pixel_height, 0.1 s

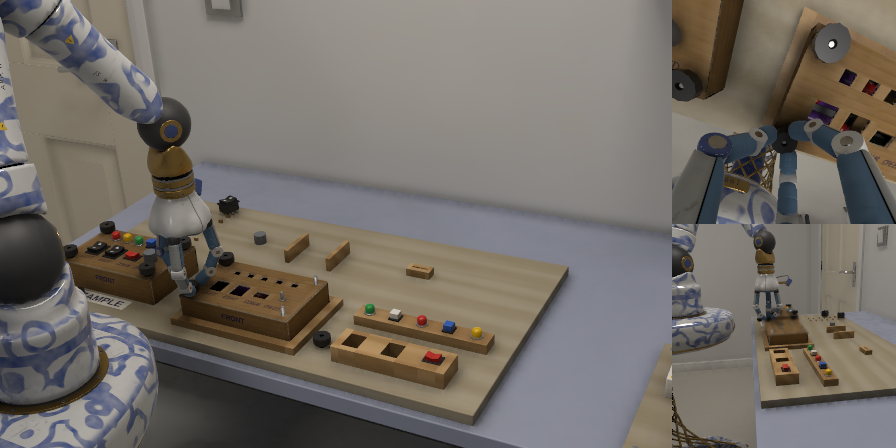R -268 681 1232, 0 100 0, 80 0 -60, 18, tips 0 -16 146, 16 4 146, -13 13 146. Base. Camera 766, -3 44 90, 100 7 0

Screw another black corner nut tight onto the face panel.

R188280085500501500485t501512494i478501490m512480489 B500500500
